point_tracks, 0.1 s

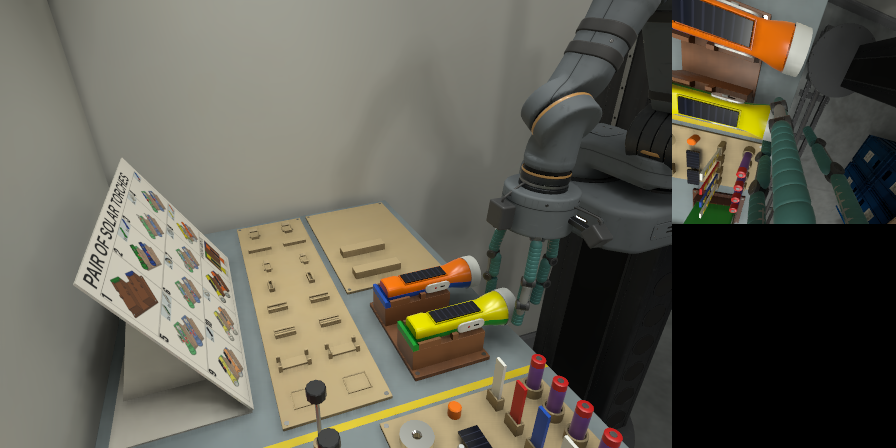R 285 122 701, -1 89 46, 23 -45 86, 65. Base. Camera 1324, -6 -88 -48
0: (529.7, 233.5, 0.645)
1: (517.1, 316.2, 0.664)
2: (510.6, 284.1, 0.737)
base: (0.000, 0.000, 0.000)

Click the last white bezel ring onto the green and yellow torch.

0: (529.0, 233.5, 0.645)
1: (516.8, 318.3, 0.660)
2: (509.7, 282.3, 0.742)
